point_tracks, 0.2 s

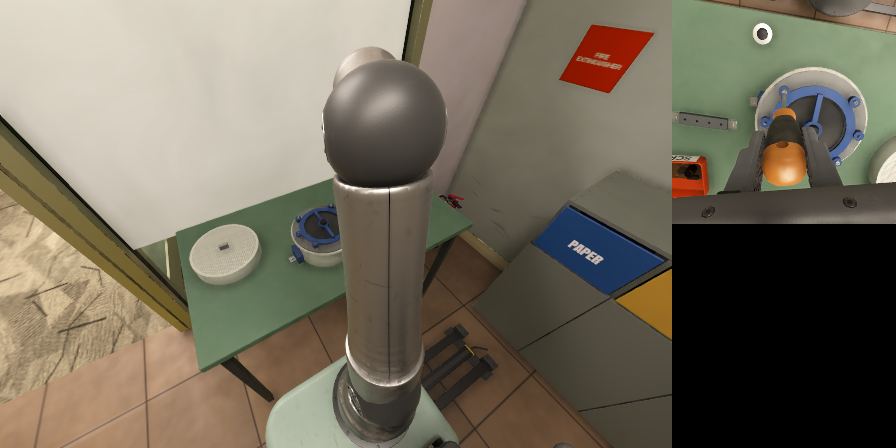R 47 -112 678, 0 68 73, -72 51 -47, 31. Base. Camera 723, 0 -68 -73
0: (354.4, 142.2, 0.591)
1: (358.2, 178.5, 0.690)
2: (345.4, 186.4, 0.666)
base: (0.000, 0.000, 0.000)

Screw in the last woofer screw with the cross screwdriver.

0: (354.5, 141.8, 0.590)
1: (353.8, 177.7, 0.691)
2: (350.0, 186.6, 0.664)
